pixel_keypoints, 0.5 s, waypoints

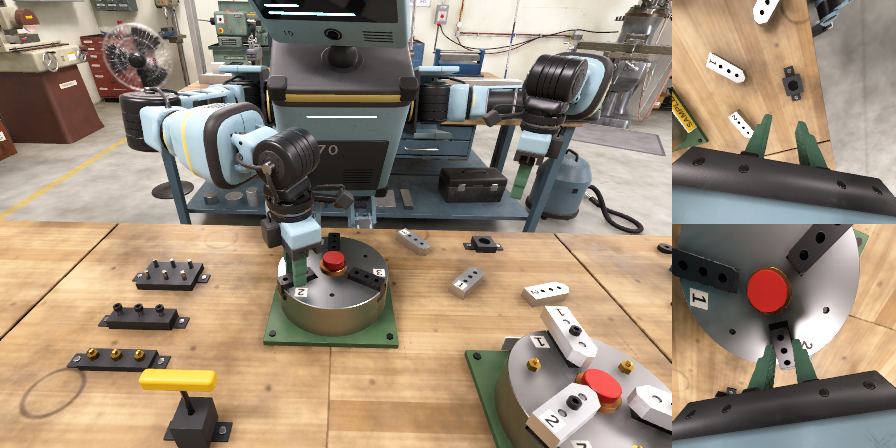R -68 84 584, -1 84 54, 48 48 -73, 24. L 369 -72 695, -2 84 54, 52 -45 73, 34. Base. Camera 480, 2 -84 -54

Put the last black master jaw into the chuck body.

R458480506456556514469586496 L700357499682437499678452499 B500500500
